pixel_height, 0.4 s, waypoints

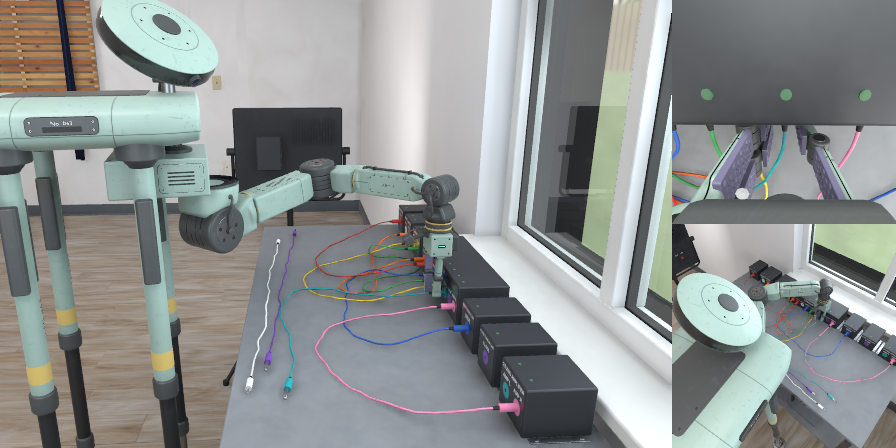R 244 543 1277, 0 100 0, 6 0 -100, 23. Base. Camera 597, 0 29 96, 100 0 0

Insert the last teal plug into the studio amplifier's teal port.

R425275086500507500500 B500500500
